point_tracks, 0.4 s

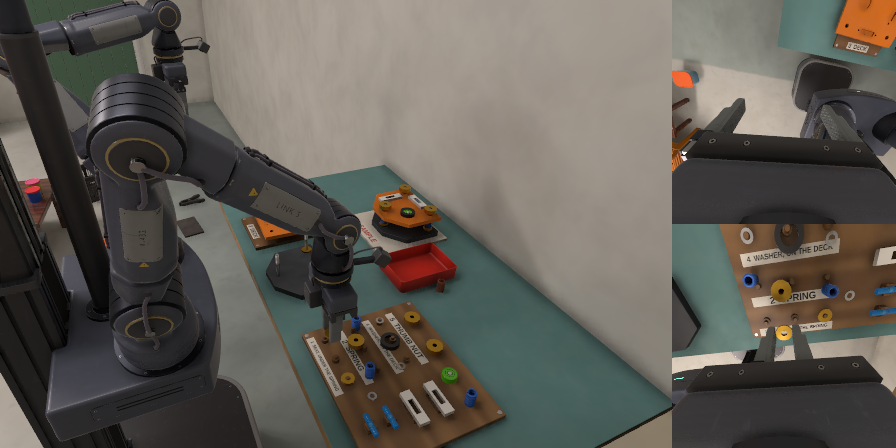R -8 189 814, -1 84 54, 37 51 -78, 23. L -405 -296 1163, -2 84 54, 49 48 -73, 110. Base. Camera 663, 2 -84 -54
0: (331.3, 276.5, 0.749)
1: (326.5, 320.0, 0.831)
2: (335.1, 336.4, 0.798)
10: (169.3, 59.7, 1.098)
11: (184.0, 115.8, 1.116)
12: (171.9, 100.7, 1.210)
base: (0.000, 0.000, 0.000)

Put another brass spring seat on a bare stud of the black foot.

0: (306.0, 234.9, 0.805)
1: (304.1, 280.5, 0.885)
2: (310.3, 292.4, 0.856)
10: (169.3, 59.7, 1.098)
11: (183.9, 115.8, 1.116)
12: (171.9, 100.7, 1.211)
